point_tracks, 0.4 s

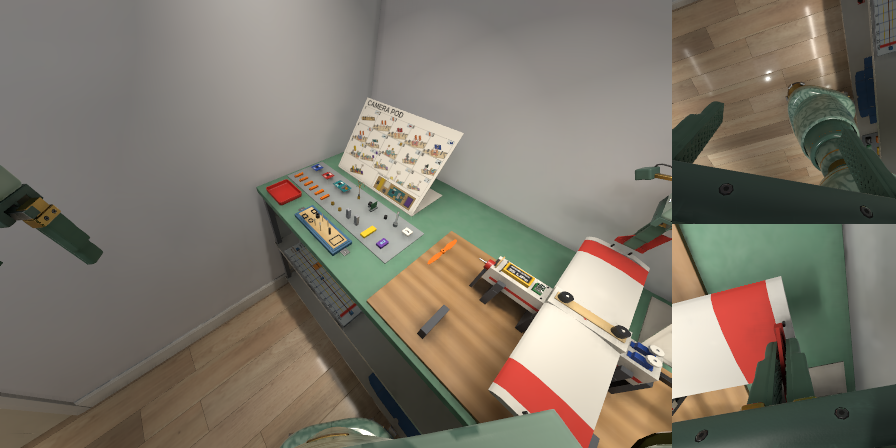R 681 40 511, -1 69 73, 79 -44 43, 6. L -379 44 284, 0 69 72, 99 -10 10, 110. Base. Head -8 46. Camera 565, 0 -69 -72
0: (695.9, 200.5, 0.424)
1: (632.5, 243.4, 0.505)
2: (635.0, 237.9, 0.516)
10: (-96.3, 178.4, 0.197)
11: (92.0, 251.6, 0.290)
12: (-22.8, 263.8, 0.278)
base: (0.000, 0.000, 0.000)
head: (-0.138, 0.805)

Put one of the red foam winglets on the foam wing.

0: (687.3, 204.2, 0.434)
1: (627.2, 245.5, 0.516)
2: (629.7, 240.4, 0.527)
10: (-96.7, 178.5, 0.197)
11: (91.8, 251.7, 0.290)
12: (-23.0, 263.9, 0.277)
